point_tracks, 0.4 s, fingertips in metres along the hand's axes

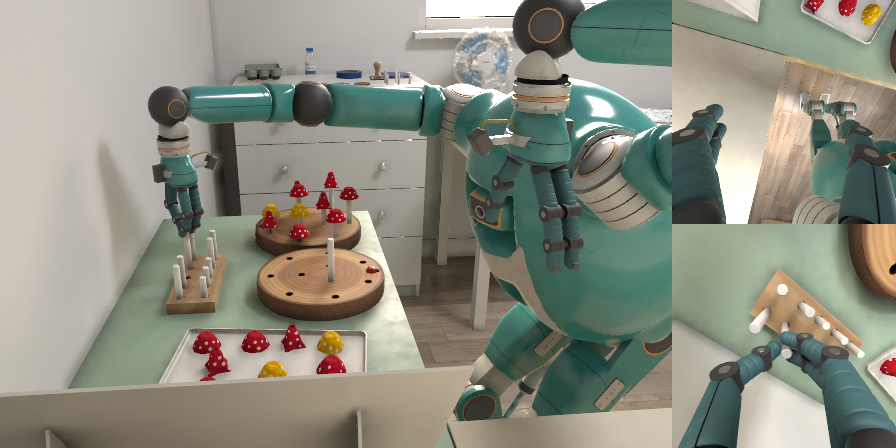R -296 5 1123, 2 93 37, 71 25 -66, 0, tips 0 -11 146, 12 4 147, -12 9 147. L 224 10 683, 1 93 37, -27 -35 90, 126, tips 0 75 145, 12 -74 147, -12 -74 147. Base. Camera 528, -1 -93 -37
0: (175.8, 166.5, 1.079)
1: (180.9, 224.5, 1.130)
2: (186.3, 227.0, 1.117)
3 thumb: (0.000, -0.011, 0.146)
4 index: (0.012, 0.004, 0.147)
5 middle: (-0.012, 0.009, 0.147)
10: (535.3, 131.6, 0.639)
11: (492.2, 210.8, 0.749)
12: (561.9, 256.2, 0.618)
13 thumb: (0.000, 0.075, 0.145)
14 index: (0.012, -0.074, 0.147)
15 middle: (-0.012, -0.074, 0.147)
base: (0.000, 0.000, 0.000)

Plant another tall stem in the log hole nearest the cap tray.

0: (189.6, 141.5, 1.037)
1: (193.9, 202.7, 1.089)
2: (199.7, 205.1, 1.075)
3 thumb: (0.000, -0.006, 0.144)
4 index: (0.012, 0.002, 0.146)
5 middle: (-0.012, 0.004, 0.145)
10: (535.5, 131.6, 0.639)
11: (492.4, 210.8, 0.749)
12: (562.1, 256.1, 0.618)
